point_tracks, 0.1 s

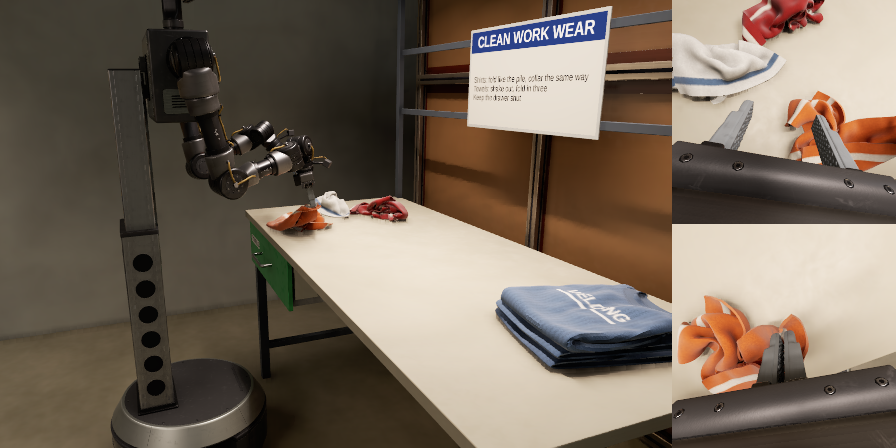R -83 -74 1918, 21 93 31, 10 30 -95, 4. L -152 -207 2142, 66 72 22, 5 24 -97, 70. Base. Camera 1340, -1 -97 -24
0: (304.1, 170.0, 1.880)
1: (311.6, 201.3, 1.929)
2: (312.0, 203.0, 1.906)
10: (276.3, 148.4, 2.116)
11: (296.6, 172.7, 2.099)
12: (297.0, 169.4, 2.186)
base: (0.000, 0.000, 0.000)

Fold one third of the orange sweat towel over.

0: (303.1, 162.1, 1.865)
1: (313.5, 192.6, 1.917)
2: (313.3, 194.4, 1.899)
10: (275.0, 149.4, 2.119)
11: (295.3, 173.0, 2.095)
12: (297.3, 169.8, 2.182)
